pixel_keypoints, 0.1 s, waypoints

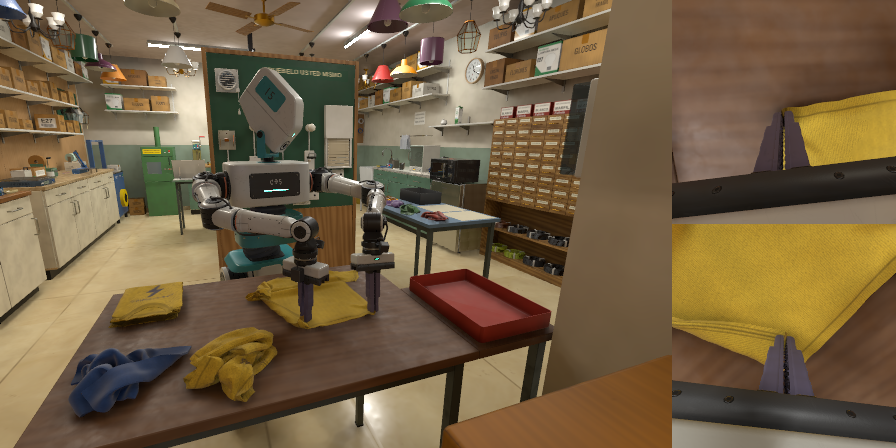R -86 265 953, -1 97 24, 84 14 -53, 3. L 113 254 1013, 1 100 5, -91 3 -41, 4. Base. Camera 1306, 0 -97 -24

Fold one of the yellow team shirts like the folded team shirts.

R470576496468633493472636497 L537562496531622496541620499 B500500500
